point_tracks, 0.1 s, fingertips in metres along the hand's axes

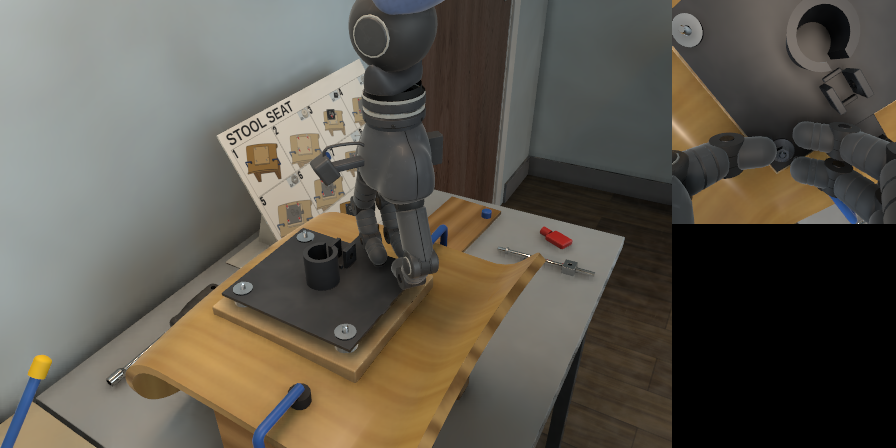R 67 48 647, 7 84 54, -29 -50 81, 11, tips 0 -18 158, 15 16 160, -15 16 160. Base. Camera 625, -7 -84 -54
0: (393.8, 170.6, 0.582)
1: (400.6, 273.6, 0.634)
2: (390.1, 257.9, 0.660)
3 thumb: (0.000, -0.018, 0.158)
4 index: (0.015, 0.016, 0.160)
5 middle: (-0.015, 0.016, 0.160)
base: (0.000, 0.000, 0.000)

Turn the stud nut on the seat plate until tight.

0: (393.7, 170.6, 0.582)
1: (398.7, 270.8, 0.639)
2: (391.8, 260.4, 0.656)
3 thumb: (0.000, -0.012, 0.158)
4 index: (0.015, 0.011, 0.160)
5 middle: (-0.015, 0.011, 0.160)
